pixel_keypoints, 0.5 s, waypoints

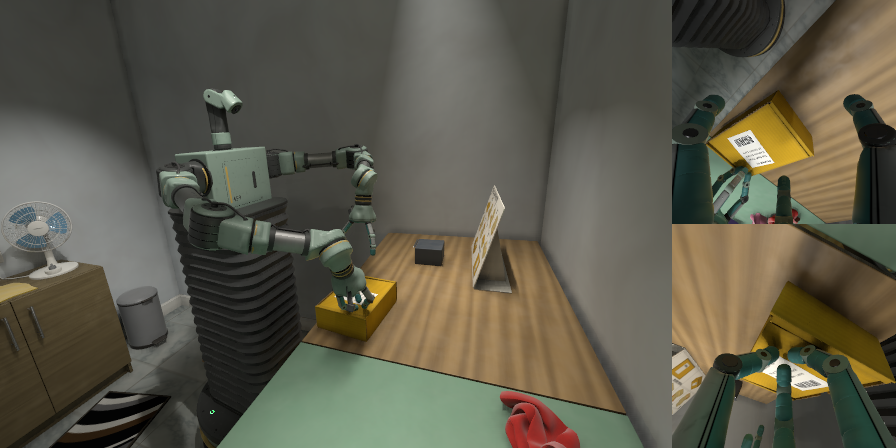R 65 227 889, 31 72 63, -85 -8 51, 13, tips 0 -15 146, 12 7 146, -13 8 147. L 90 80 1105, -3 99 14, 59 -10 80, 142, tips 0 80 147, 69 -40 147, -68 -40 147. Base. Camera 561, -7 -96 -28

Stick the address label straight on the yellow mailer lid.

R510582502529622498515617506t500500500i521505506m499500500 L524489484531535472513544499t500484500i481511500m521512500 B501500500
